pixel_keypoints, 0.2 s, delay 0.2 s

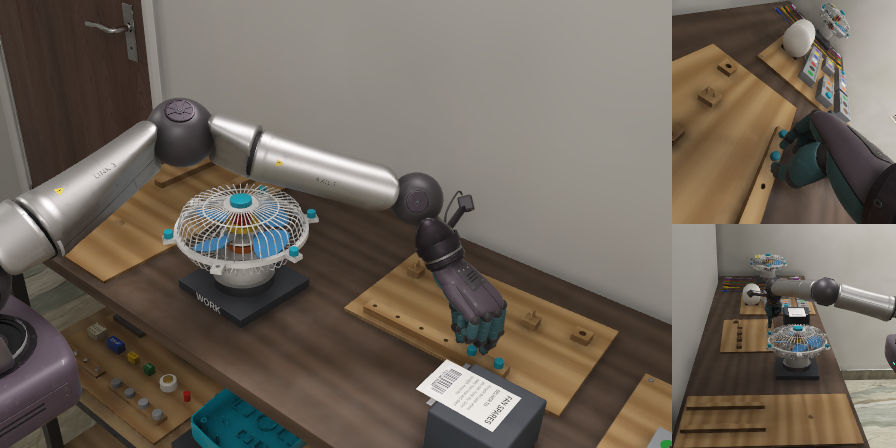R 206 175 1084, -3 86 51, 77 35 -53, 12, tips 15 28 125, 15 66 126, 6 44 74, -10 40 66, -21 39 59. Base. Camera 751, 3 -86 -52

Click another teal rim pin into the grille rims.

R645583504624672505645687503t499500500i500500500m500500500r500500500l500500501
